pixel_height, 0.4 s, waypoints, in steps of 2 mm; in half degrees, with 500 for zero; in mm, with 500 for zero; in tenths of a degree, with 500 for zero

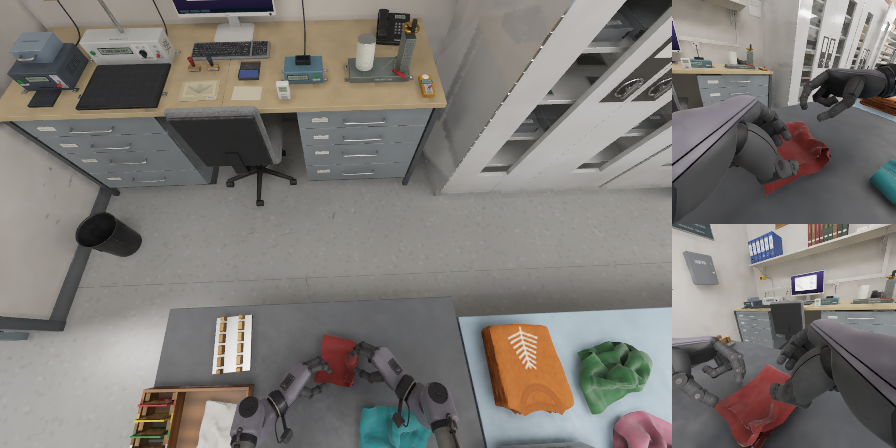R 59 871 -56, -75 67 3, -22 -28 93, 29, tips 15 25 124, 22 69 125, 5 69 125, -11 40 66, -27 38 60. L -34 902 -99, 71 70 -1, -23 21 -95, 29, tips 15 -24 124, 22 -69 125, 5 -69 125, -11 -40 66, -27 -38 60. Base. Camera 1753, 0 91 41, 100 0 0

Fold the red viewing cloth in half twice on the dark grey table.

R354350439501500500501t500500500i500501500m500500500r500500500l501500499 L324378422491499499501t500500500i500500500m500500500r500500500l500500500 B500500500
